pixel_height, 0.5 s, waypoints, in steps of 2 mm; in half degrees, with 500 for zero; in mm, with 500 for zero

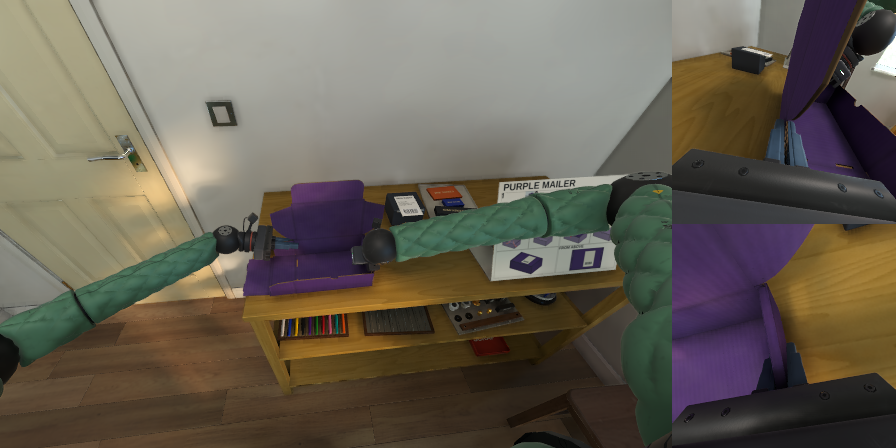R 97 638 527, -5 86 51, 99 0 10, 9. L -133 606 565, 97 20 10, 10 0 -99, 3. Camera 1462, 0 68 74, 100 0 0

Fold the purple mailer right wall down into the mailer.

R364258410504500501498 L294244427500500501501
